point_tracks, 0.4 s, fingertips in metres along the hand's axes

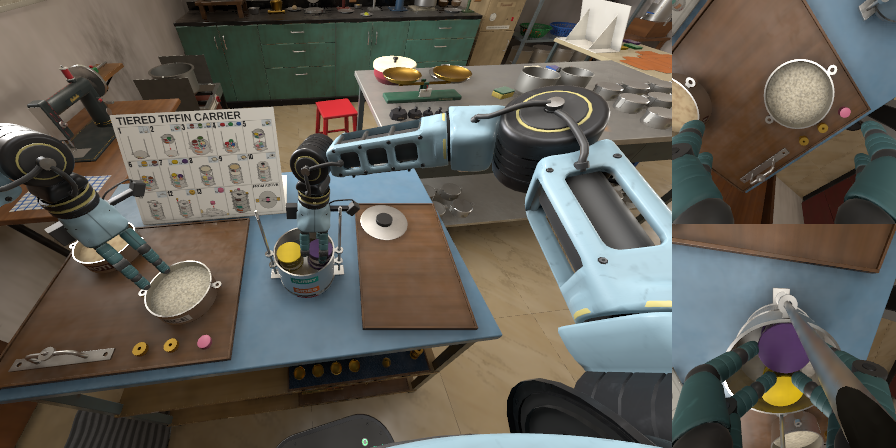R -53 52 586, -8 73 68, 12 69 -72, 52, tips 19 -32 130, 19 36 131, -19 16 128, -19 -16 128. L -385 62 487, 0 67 74, 84 41 -37, 112, tips 19 82 121, 19 -84 120, -19 -84 120, -19 84 120. Base. Head -15 48. Camera 580, 0 -67 -75
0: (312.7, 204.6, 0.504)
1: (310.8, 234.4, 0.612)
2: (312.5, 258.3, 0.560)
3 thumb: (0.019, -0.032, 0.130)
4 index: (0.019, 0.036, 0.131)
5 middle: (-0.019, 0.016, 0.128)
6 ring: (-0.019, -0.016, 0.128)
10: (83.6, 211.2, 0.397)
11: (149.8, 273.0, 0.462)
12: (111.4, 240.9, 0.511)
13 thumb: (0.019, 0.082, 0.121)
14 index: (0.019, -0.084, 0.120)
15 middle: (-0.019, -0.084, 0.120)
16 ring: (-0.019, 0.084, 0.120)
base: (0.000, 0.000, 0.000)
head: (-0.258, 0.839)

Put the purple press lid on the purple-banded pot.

0: (312.8, 206.4, 0.507)
1: (311.0, 237.9, 0.610)
2: (312.4, 256.9, 0.569)
3 thumb: (0.019, -0.023, 0.129)
4 index: (0.019, 0.021, 0.129)
5 middle: (-0.019, 0.016, 0.127)
10: (83.5, 211.2, 0.397)
11: (149.6, 273.1, 0.462)
12: (111.3, 240.9, 0.511)
13 thumb: (0.019, 0.084, 0.119)
